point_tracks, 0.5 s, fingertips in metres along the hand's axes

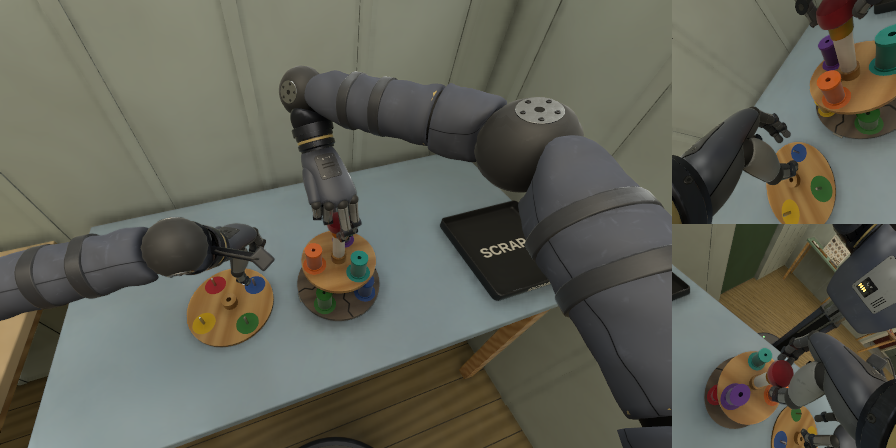R 6 -4 542, 0 67 74, 40 68 -61, 40, tips 14 18 125, 24 73 125, 6 73 125, -10 42 56, -22 42 51. L -165 85 582, 0 67 74, -17 73 -66, 38, tips 15 -20 124, 24 -73 125, 6 -73 125, -10 -40 66, -22 -39 60. Base. Head 0 48. Camera 630, 0 -67 -74
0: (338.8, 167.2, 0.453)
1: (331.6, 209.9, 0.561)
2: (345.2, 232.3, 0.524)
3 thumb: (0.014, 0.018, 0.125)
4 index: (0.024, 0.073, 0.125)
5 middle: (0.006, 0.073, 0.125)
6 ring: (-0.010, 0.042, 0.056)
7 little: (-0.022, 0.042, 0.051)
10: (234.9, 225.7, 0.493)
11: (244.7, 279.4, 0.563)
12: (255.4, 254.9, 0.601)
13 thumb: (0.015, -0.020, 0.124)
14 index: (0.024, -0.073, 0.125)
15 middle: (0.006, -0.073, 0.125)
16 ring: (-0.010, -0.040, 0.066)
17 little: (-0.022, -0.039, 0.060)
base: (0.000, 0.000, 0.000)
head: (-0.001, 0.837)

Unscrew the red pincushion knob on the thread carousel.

0: (339.2, 166.8, 0.452)
1: (346.3, 207.6, 0.564)
2: (330.4, 234.5, 0.520)
3 thumb: (0.015, 0.012, 0.125)
4 index: (0.024, 0.080, 0.125)
5 middle: (0.006, 0.080, 0.125)
6 ring: (-0.010, 0.041, 0.059)
7 little: (-0.022, 0.041, 0.054)
10: (234.9, 225.8, 0.493)
11: (244.7, 279.5, 0.563)
12: (255.4, 255.0, 0.601)
17 little: (-0.021, -0.039, 0.060)
